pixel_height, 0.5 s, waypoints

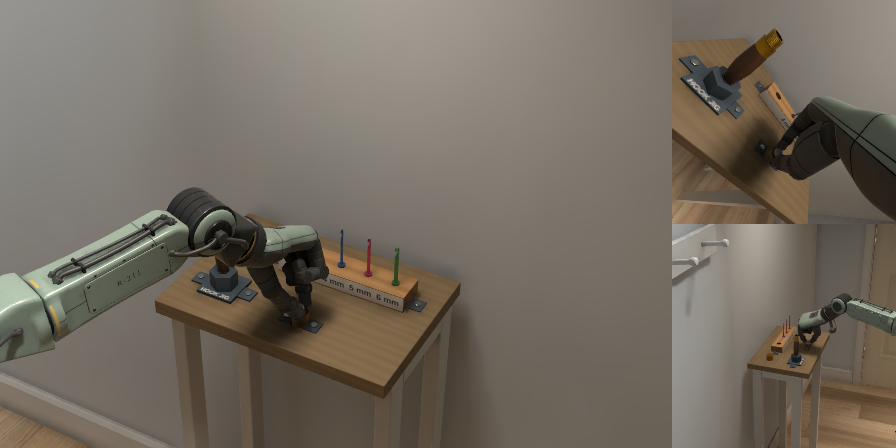R -43 1008 1239, 35 93 -8, 45 -9 89, 1, tips 17 41 148, 22 69 150, 9 54 77, -14 51 69. Camera 1044, 0 58 82, 100 -1 0

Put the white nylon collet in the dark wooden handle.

R298301036500500500515t502489500i499511500m500500502r500499506
